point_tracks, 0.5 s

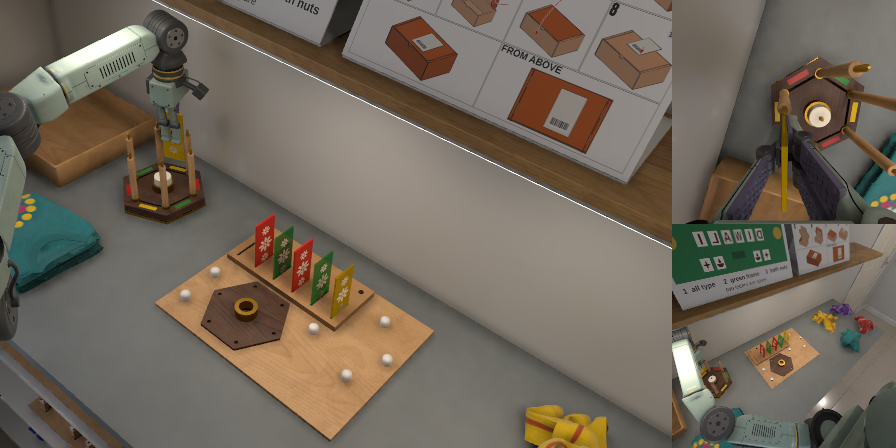R -364 -201 1540, -9 75 66, -26 62 -74, 3. Base. Camera 1025, 9 -75 -66
0: (168.6, 85.7, 1.462)
1: (174.3, 130.3, 1.549)
2: (169.8, 135.6, 1.532)
base: (0.000, 0.000, 0.000)

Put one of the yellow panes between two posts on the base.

0: (169.7, 101.6, 1.487)
1: (175.1, 144.9, 1.573)
2: (171.2, 149.7, 1.559)
